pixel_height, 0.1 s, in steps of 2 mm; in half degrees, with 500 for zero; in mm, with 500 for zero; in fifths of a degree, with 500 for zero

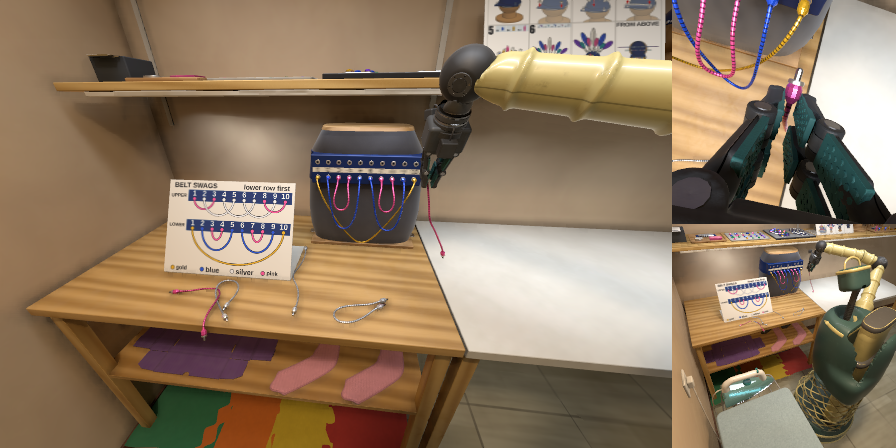R 235 168 572, 5 89 44, 99 1 -12, 11. Head -9 28. Camera 1291, 0 47 88, 100 0 0

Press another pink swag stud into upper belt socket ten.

R423173558500500499489
